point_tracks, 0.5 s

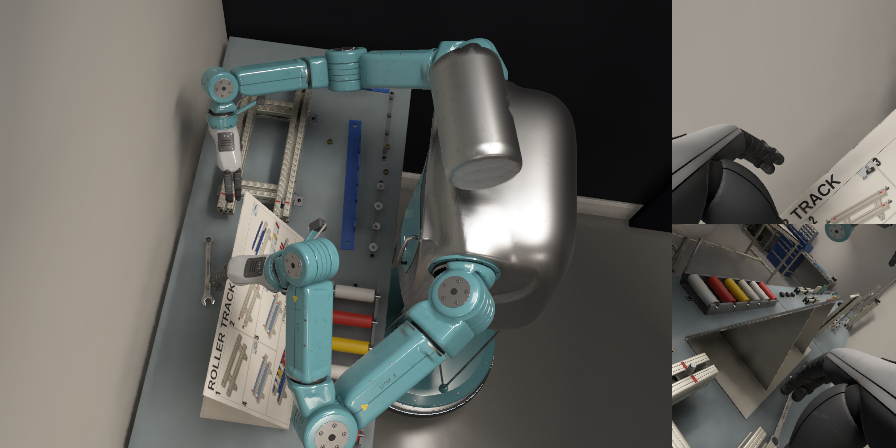R -227 -104 1619, -4 48 87, 8 87 -48, 90, tips 15 -7 124, 21 96 125, 4 100 125. L -149 110 1290, -4 42 91, 99 14 -2, 96, tips 15 12 123, 21 -106 124, 4 -106 125. Base. Camera 2365, 4 -42 -91
0: (229.3, 145.8, 1.514)
1: (233.7, 156.4, 1.645)
2: (234.2, 197.5, 1.593)
3: (0.015, -0.007, 0.124)
4: (0.021, 0.096, 0.125)
5: (0.004, 0.100, 0.125)
10: (247.3, 259.7, 1.181)
11: (283.9, 289.4, 1.289)
12: (220.0, 279.9, 1.291)
13: (0.015, 0.012, 0.123)
14: (0.021, -0.106, 0.124)
15: (0.004, -0.106, 0.125)
base: (0.000, 0.000, 0.000)

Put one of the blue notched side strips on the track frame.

0: (278.0, 141.2, 1.539)
1: (273.1, 160.3, 1.658)
2: (288.2, 180.4, 1.634)
3: (0.015, 0.017, 0.124)
4: (0.021, 0.071, 0.125)
5: (0.005, 0.076, 0.125)
10: (247.3, 259.7, 1.181)
11: (283.9, 289.3, 1.289)
12: (220.0, 279.9, 1.291)
